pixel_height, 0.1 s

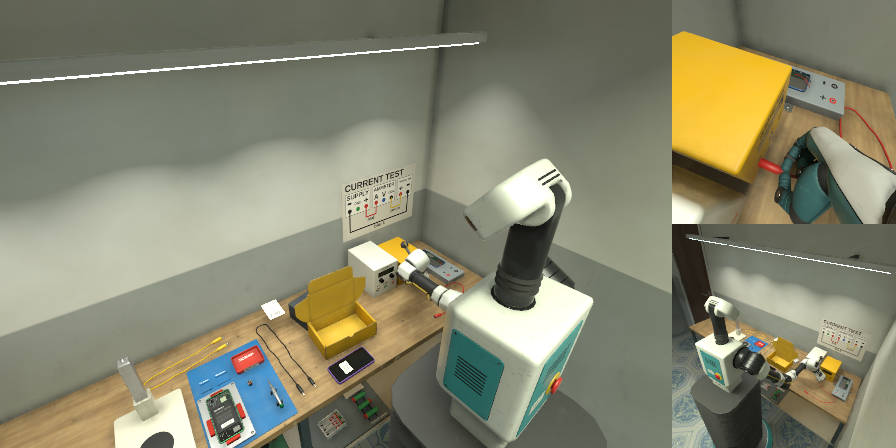R 282 971 1155, -41 89 19, 82 28 50, 0, tips 17 39 105, 19 53 108, 6 43 64, -9 41 57, -22 41 52. Base. Camera 999, -2 50 87, 100 4 0

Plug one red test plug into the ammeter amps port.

R407281031500500500500t503517489i504483488m500501499r499501499l500500499
